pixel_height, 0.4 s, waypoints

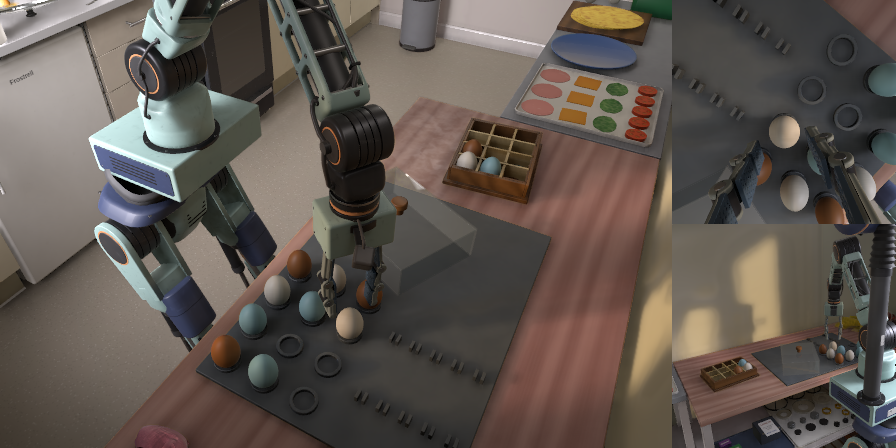R 23 619 519, 0 100 0, -93 0 -37, 52. Base. Camera 720, 0 67 74, 100 0 0

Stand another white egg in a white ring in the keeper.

R350311066500500500500 B500500500
